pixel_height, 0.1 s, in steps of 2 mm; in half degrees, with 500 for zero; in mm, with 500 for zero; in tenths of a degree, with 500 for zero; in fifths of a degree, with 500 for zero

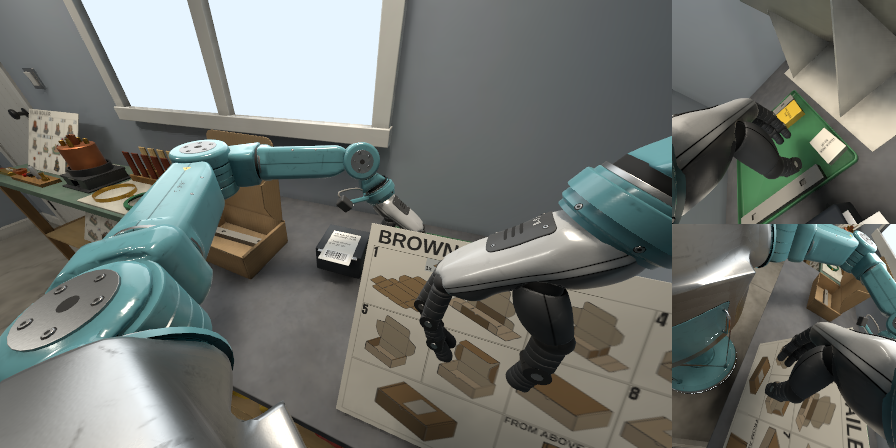R 127 213 93, 12 96 -26, -78 26 58, 40, tips 15 20 125, 21 74 126, 4 75 125. L 137 346 369, -1 100 0, -93 -1 36, 34, tips 15 -22 124, 21 -71 125, 4 -72 125. Base. Head 51 35. Camera 1249, 0 58 81, 100 0 0

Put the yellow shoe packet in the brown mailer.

R478357518500500500501t500500500i500501500m500501500 L423260452500503499499t499500500i500499500m500500500 B500500500 E499500
